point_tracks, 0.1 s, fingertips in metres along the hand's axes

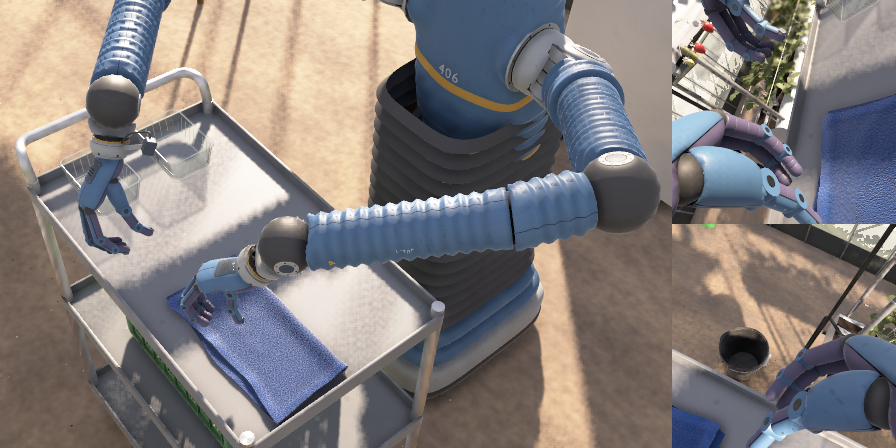R -343 22 1474, 39 73 57, -77 59 -23, 34, tips 15 18 144, 23 66 142, 6 67 142, -10 67 137. L -187 149 1444, -9 69 72, 98 19 -5, 35, tips 14 -17 144, 23 -67 142, 6 -67 142, -11 -67 137. Camera 2099, 4 -68 -73
0: (94.9, 182.8, 1.406)
1: (146.5, 226.4, 1.480)
2: (120.3, 245.2, 1.468)
3 thumb: (0.015, 0.018, 0.144)
4 index: (0.023, 0.066, 0.142)
5 middle: (0.006, 0.067, 0.142)
6 ring: (-0.010, 0.067, 0.137)
10: (223.3, 265.3, 1.358)
11: (239.2, 315.7, 1.442)
12: (207.0, 309.3, 1.445)
13 thumb: (0.014, -0.017, 0.144)
14 index: (0.023, -0.067, 0.142)
15 middle: (0.006, -0.067, 0.142)
16 ring: (-0.011, -0.067, 0.137)

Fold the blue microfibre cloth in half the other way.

0: (88.4, 174.4, 1.408)
1: (140.3, 218.3, 1.483)
2: (114.1, 237.1, 1.471)
3 thumb: (0.015, 0.017, 0.144)
5 middle: (0.006, 0.066, 0.142)
10: (221.9, 252.4, 1.381)
11: (234.1, 308.0, 1.457)
12: (203.5, 298.1, 1.465)
13 thumb: (0.015, -0.016, 0.144)
16 ring: (-0.010, -0.067, 0.137)
